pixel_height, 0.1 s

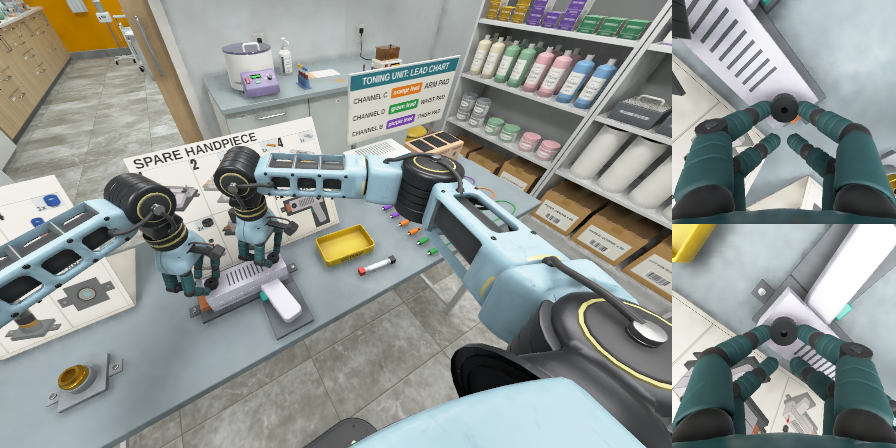R -161 456 347, -2 100 0, -29 0 -96, 21, tips 19 -19 131, 19 19 131, -19 14 130, -19 -14 130. L -280 458 278, 2 100 0, -19 0 -98, 21, tips 19 19 131, 19 -18 131, -19 -11 129, -19 11 129. Base. Camera 533, 0 72 70, 100 0 0

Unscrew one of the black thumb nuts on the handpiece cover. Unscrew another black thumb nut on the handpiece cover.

R264255078500456507483t500518492i500474488m500480490r500520490 L200283075500457493484t500483494i500524489m500517492r500483492 B500500500
